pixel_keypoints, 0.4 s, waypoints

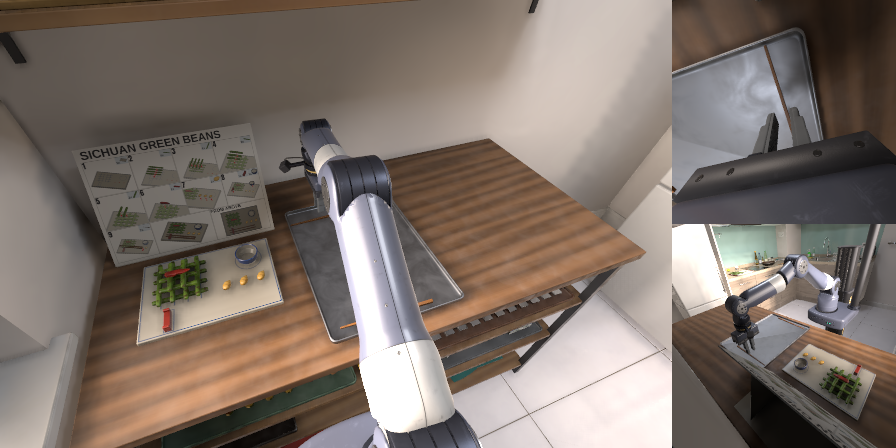R -48 -55 937, 1 72 69, -35 -65 68, 20. Base. Camera 674, 0 -72 -70

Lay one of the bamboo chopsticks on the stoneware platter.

R482438534486492531482480530 B500500500
